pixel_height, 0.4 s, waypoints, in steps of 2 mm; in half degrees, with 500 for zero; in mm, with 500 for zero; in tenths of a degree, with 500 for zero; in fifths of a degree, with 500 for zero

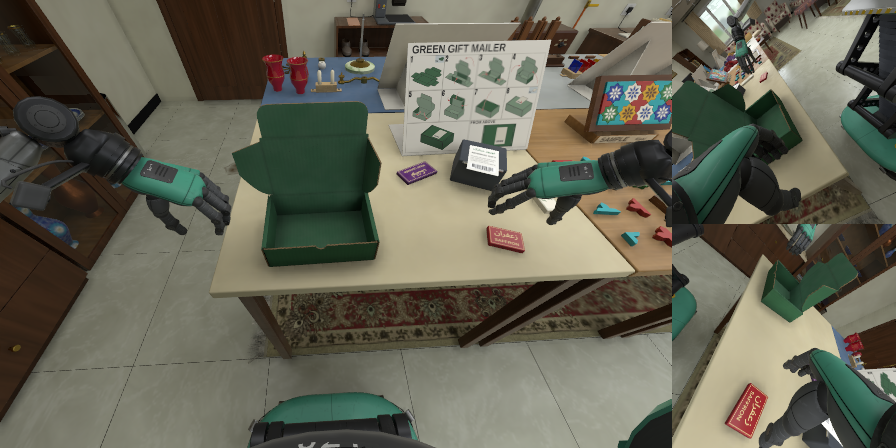R 385 380 340, 5 98 19, -96 -1 29, 96, tips 15 -9 124, 21 100 126, 4 103 126, -13 103 122, -28 102 104. L -244 358 281, -1 100 -1, -100 -1 -9, 51, tips 14 -14 124, 21 -80 125, 4 -80 125, -12 -81 122, -27 -82 109. Base. Head -3 43. Camera 1282, 1 77 63, 100 -1 0

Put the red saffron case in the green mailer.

R526212450501501499499t500500500i500503499m500500500r500500500l500499500 L198228462500500500501t500500500i500500500m500501500r500500500l500500500 B500500500 E501500
